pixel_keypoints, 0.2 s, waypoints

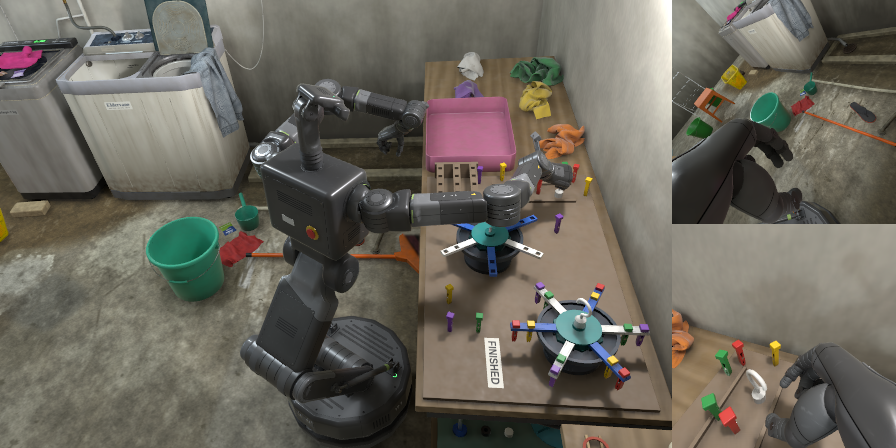R 736 -152 1882, 15 24 96, 99 -2 -15, 21, tips 15 22 124, 15 71 125, 6 43 74, -10 40 66, -21 39 59. L 208 -268 2061, 11 74 66, 80 33 -50, 33, tips 15 -23 124, 24 -71 125, 6 -71 125, -10 -40 66, -21 -39 60. Base. Camera 1352, -12 -74 -66

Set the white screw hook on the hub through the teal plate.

R728416518715428519731429515t499498500i499504500m500500500r500500501l500500500 L553349500562394499548387501t500500500i500501500m500500500r500500499l500500499 B500500500
